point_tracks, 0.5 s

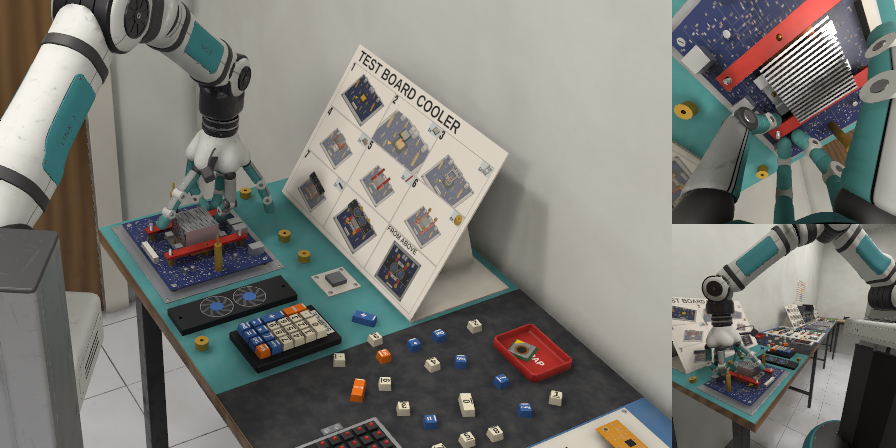R -206 -28 1907, -11 85 52, -51 -50 70, 20, tips 0 -19 147, 111 -36 129, 10 14 146, -10 14 145, -89 -29 145. Base. Camera 1085, 4 -83 -56
0: (217.9, 144.5, 1.844)
1: (219.1, 212.6, 1.893)
2: (208.9, 201.2, 1.921)
3: (0.000, -0.019, 0.147)
4: (0.111, -0.036, 0.129)
5: (0.010, 0.014, 0.146)
6: (-0.010, 0.014, 0.145)
7: (-0.089, -0.029, 0.145)
base: (0.000, 0.000, 0.000)

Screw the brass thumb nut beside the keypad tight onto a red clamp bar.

0: (217.6, 116.1, 1.814)
1: (219.1, 186.4, 1.862)
2: (208.2, 174.4, 1.892)
3: (0.000, -0.020, 0.147)
4: (0.112, -0.036, 0.130)
5: (0.011, 0.015, 0.147)
6: (-0.011, 0.016, 0.147)
7: (-0.112, -0.036, 0.130)
